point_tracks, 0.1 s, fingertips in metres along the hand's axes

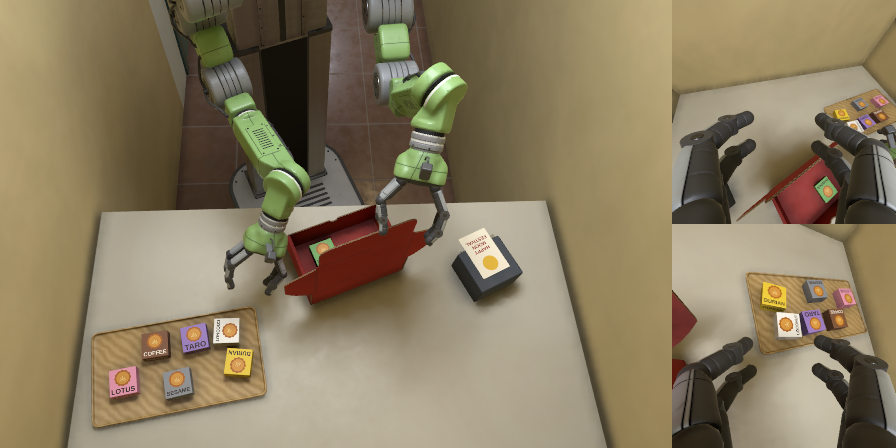R -190 128 1213, -36 83 42, -91 -21 -37, 67, tips 18 -42 146, 18 42 147, -18 41 146, -18 -42 147. L 129 12 1000, -19 95 24, -98 -20 4, 68, tips 18 42 147, 18 -42 147, -18 -42 147, -18 42 147. Base. Camera 1288, 5 -43 -90
0: (265.7, 236.4, 1.162)
1: (267.6, 284.3, 1.229)
2: (229.5, 277.5, 1.197)
3 thumb: (0.018, -0.042, 0.146)
4 index: (0.018, 0.042, 0.147)
5 middle: (-0.018, 0.041, 0.146)
6 ring: (-0.018, -0.042, 0.147)
10: (420.6, 165.3, 0.971)
11: (382.0, 224.7, 1.002)
12: (429.4, 234.6, 0.998)
13 thumb: (0.018, 0.042, 0.147)
14 index: (0.018, -0.042, 0.147)
15 middle: (-0.018, -0.042, 0.147)
16 ring: (-0.018, 0.042, 0.147)
base: (0.000, 0.000, 0.000)

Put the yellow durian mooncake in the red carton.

0: (247.8, 253.4, 1.160)
1: (252.5, 304.9, 1.212)
2: (213.1, 296.9, 1.188)
5 middle: (-0.018, 0.042, 0.146)
10: (420.5, 165.4, 0.971)
11: (381.8, 224.7, 1.002)
12: (429.5, 234.7, 0.998)
